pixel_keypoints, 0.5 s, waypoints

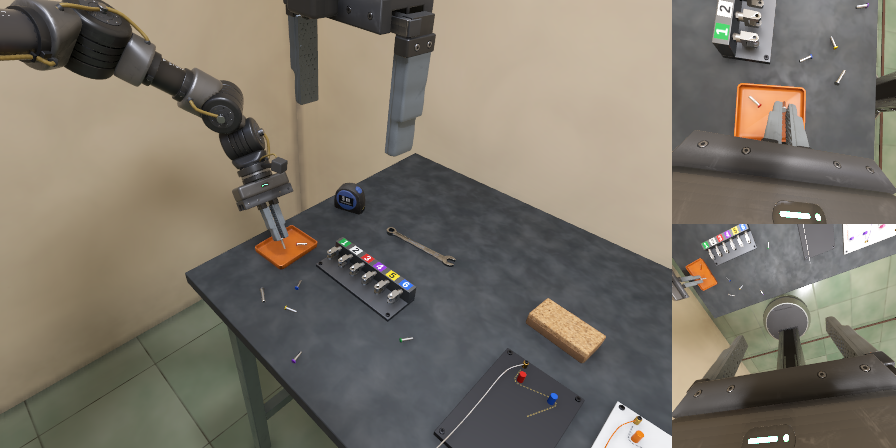R 10 -94 350, -1 79 62, 61 49 -62, 110. L -119 21 893, 34 93 15, -79 37 -48, 7. Camera 1420, 1 -79 -62

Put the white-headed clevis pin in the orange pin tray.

R517105502 L422442514439524516446519512
